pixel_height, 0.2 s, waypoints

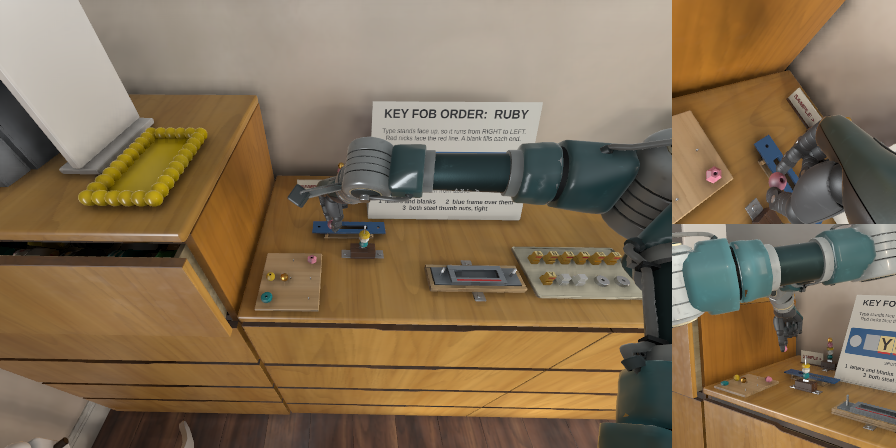R -10 421 415, 0 100 1, -41 0 91, 7, tips 15 31 124, 15 60 126, 7 45 66, -10 41 59, -21 41 54. Base. Head 0 46. Camera 546, 0 72 70, 100 0 0

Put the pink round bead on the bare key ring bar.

R349214140499501500493t501506499i501495498m500500500r500500500l500500500 B500500500
